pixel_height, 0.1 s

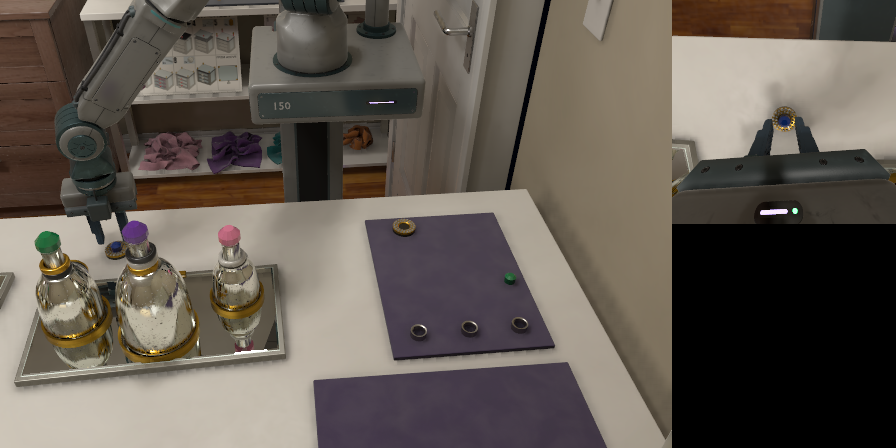R -390 728 856, -3 99 10, 98 1 21, 31. Base. Camera 769, 0 63 77, 100 0 0

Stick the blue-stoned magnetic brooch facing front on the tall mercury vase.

R111234041500500500500 B500500500
